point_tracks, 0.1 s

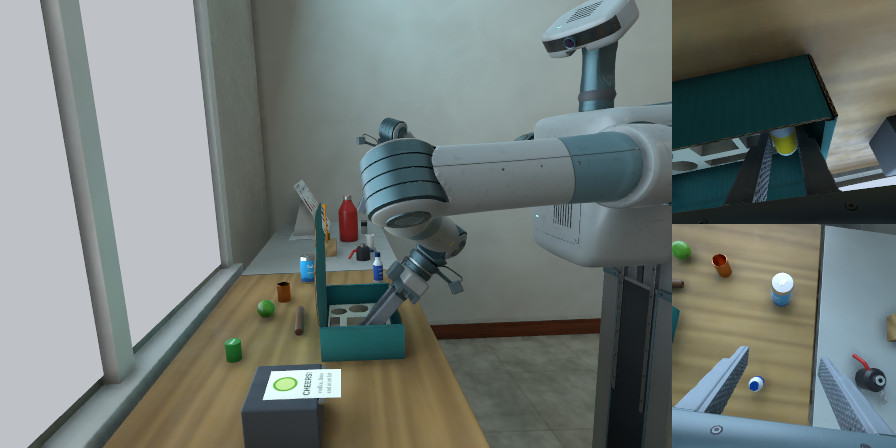R 84 -55 1304, -36 91 19, 5 -18 98, 86. L 62 227 856, -63 77 10, -2 11 -99, 29. Base. Camera 1248, -5 -98 -18
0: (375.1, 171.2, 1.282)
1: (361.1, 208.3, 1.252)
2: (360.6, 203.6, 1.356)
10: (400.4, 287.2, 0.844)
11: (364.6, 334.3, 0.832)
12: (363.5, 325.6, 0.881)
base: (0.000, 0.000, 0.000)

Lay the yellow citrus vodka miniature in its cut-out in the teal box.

10: (400.3, 287.7, 0.843)
11: (364.6, 335.7, 0.827)
12: (363.3, 325.2, 0.885)
